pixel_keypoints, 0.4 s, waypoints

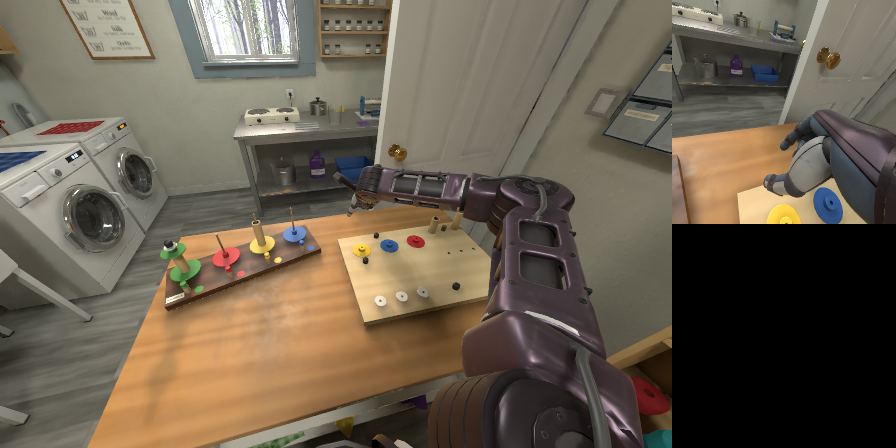R 53 -46 681, -36 58 73, 48 -55 68, 22, tips 12 15 105, 13 63 106, 5 37 62, -8 34 55, -18 33 50. Base. Head -32 39. Camera 550, 0 -77 -64

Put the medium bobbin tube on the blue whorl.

R588440519560479539568472528t500500500i500500500m500500500r500500500l500500500 B500500500 E500500
